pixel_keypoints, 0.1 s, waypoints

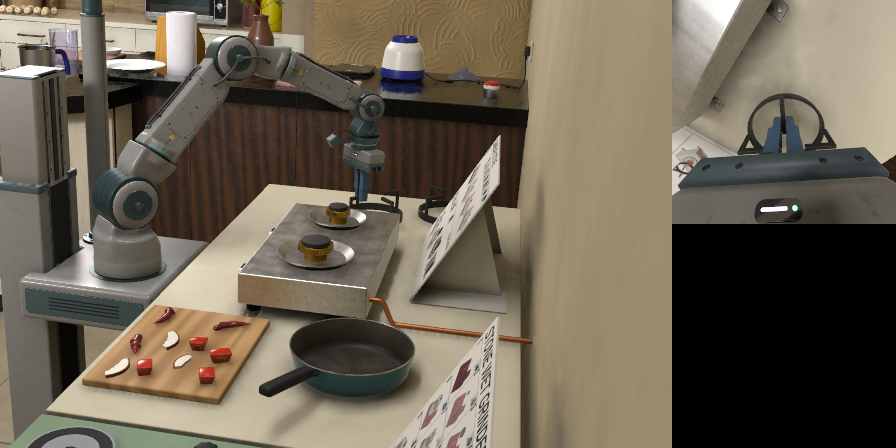R 62 -70 2171, -5 95 32, -55 -29 78, 6. Base. Camera 719, 4 -95 -32

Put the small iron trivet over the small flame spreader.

R521347467521422469516419467
